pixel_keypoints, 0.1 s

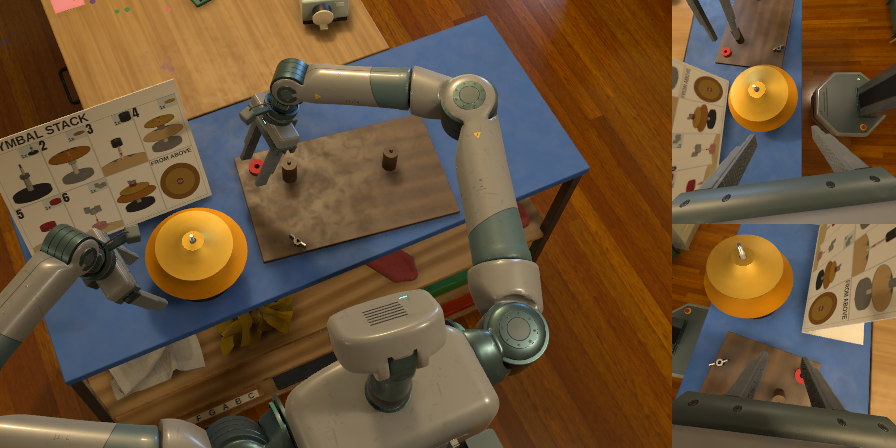R -173 -119 1856, -34 58 74, -47 -79 40, 61. L -358 107 1646, 26 25 93, 56 75 -36, 100. Base. Camera 1719, 2 -46 -89

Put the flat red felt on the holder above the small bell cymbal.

R445334525435409524421366524 L278567497325624497294550498 B500500500
